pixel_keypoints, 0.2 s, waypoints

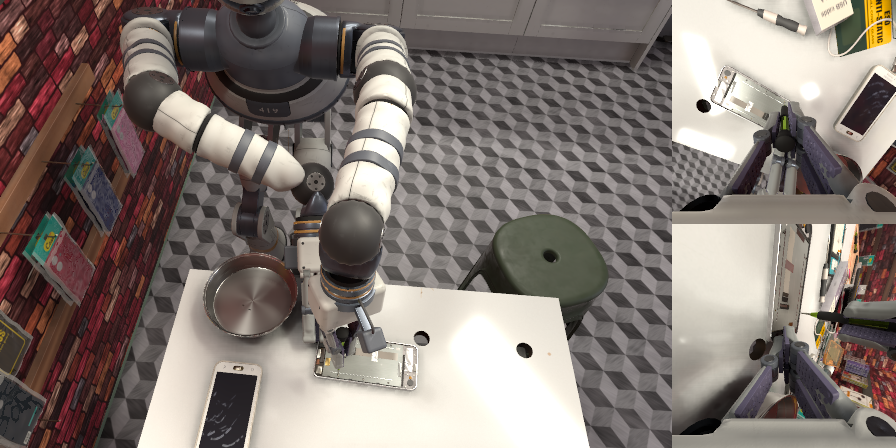R -29 168 769, 4 100 -3, 5 -4 -100, 0. L 8 170 684, -4 70 72, -92 26 -30, 10. Camera 745, 2 -59 -81

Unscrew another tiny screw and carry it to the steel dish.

R478546503480658504481662504 L509606501497682507511682495
